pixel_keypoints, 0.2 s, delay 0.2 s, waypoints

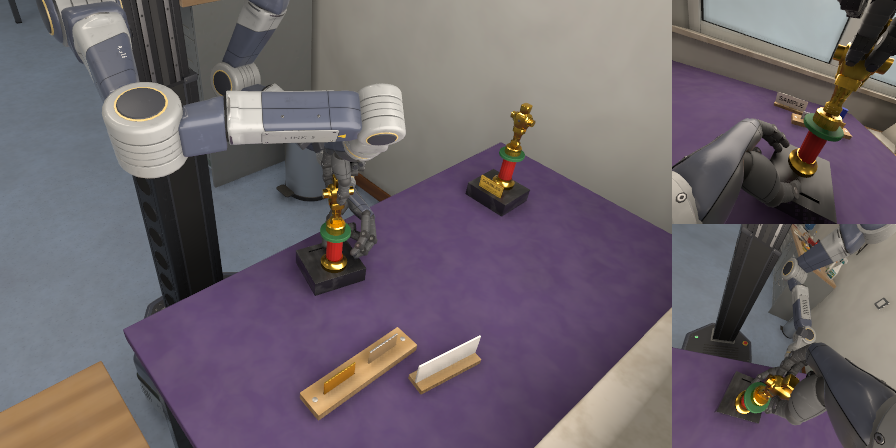R 3 -60 927, -5 76 65, -27 -64 72, 29, tips 15 25 124, 24 69 125, 6 68 125, -10 41 66, -21 39 60. L 11 45 1063, -36 91 -22, -88 -25 41, 52, tips 16 -13 124, 24 -80 126, 7 -80 125, -10 -40 66, -21 -39 60. Base. Camera 774, 5 -76 -65

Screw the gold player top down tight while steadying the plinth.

R505359500503455508500441493t500503500i500496500m500497500r500500500l500500500 L524457504487529506520544504t497502500i500500500m499500500r500500500l501500499 B500500500
